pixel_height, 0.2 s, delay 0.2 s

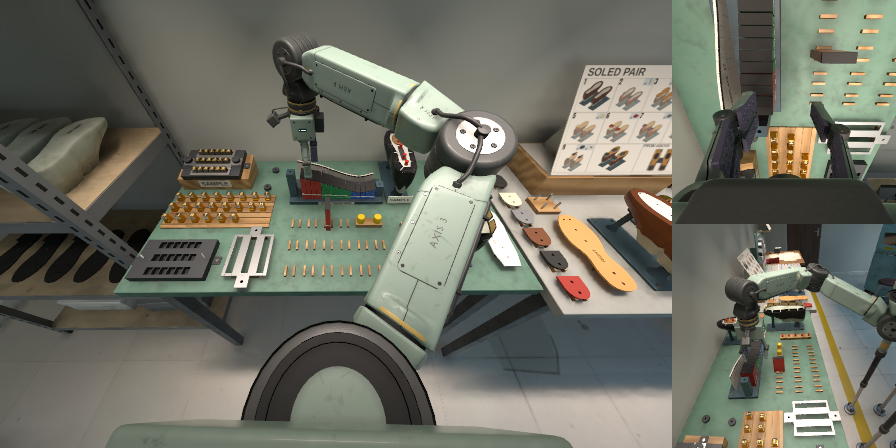R -75 372 526, 0 100 1, 1 1 -100, 63. Base. Head 1 50. Camera 543, 0 77 64, 100 0 0

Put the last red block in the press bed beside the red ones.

R323185145499500500500 B500500500
